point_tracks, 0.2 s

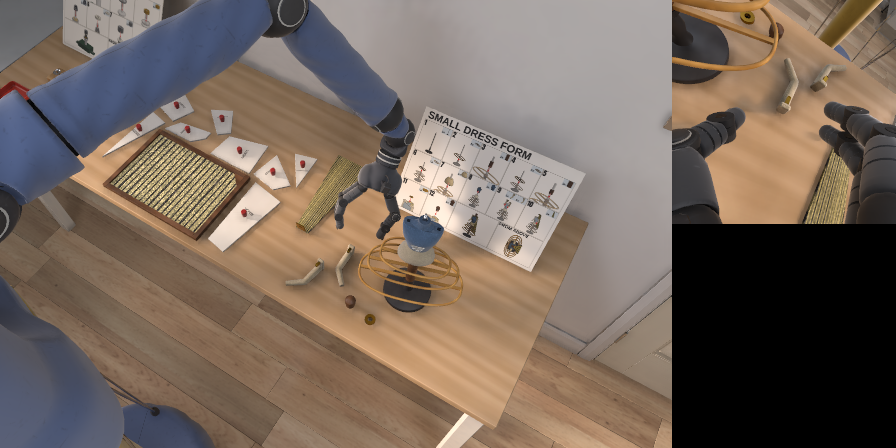R 66 4 1454, -33 86 38, -94 -30 -16, 90, tips 0 -57 177, 15 56 179, -15 55 178. Base. Camera 2087, 0 -53 -85
0: (377.0, 183.7, 1.409)
1: (379.9, 230.9, 1.463)
2: (340.5, 218.4, 1.445)
3: (0.000, -0.057, 0.177)
4: (0.015, 0.056, 0.179)
5: (-0.015, 0.055, 0.178)
base: (0.000, 0.000, 0.000)

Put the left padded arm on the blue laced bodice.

0: (378.6, 185.7, 1.410)
1: (379.4, 233.0, 1.463)
2: (340.4, 218.3, 1.447)
